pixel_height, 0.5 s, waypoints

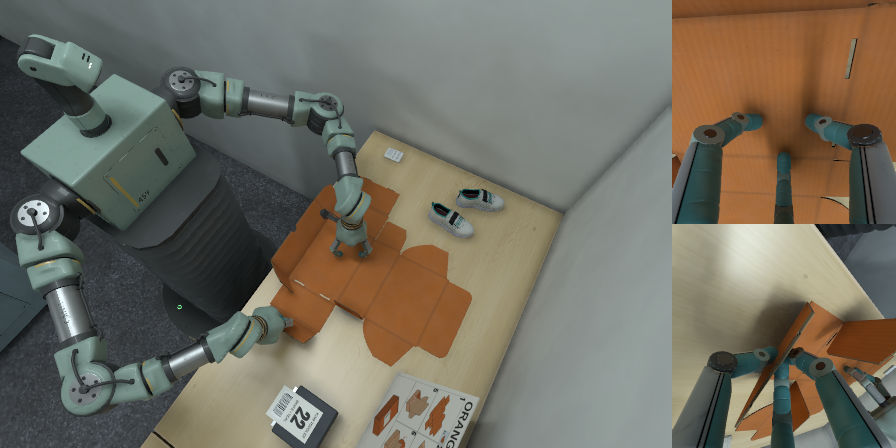R -188 1056 269, 21 91 36, 47 -42 78, 1, tips 0 -15 144, 4 -1 147, -5 -1 146. L 1 1092 494, -3 100 -6, 4 6 100, 56, tips 0 36 146, 31 -18 147, -31 -18 147. Base. Camera 1111, -3 88 47, 100 4 0

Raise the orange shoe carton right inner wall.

R291304055457499525524t500517490i468485473m530487474 L349247009498500502503t500504502i500500500m500500500
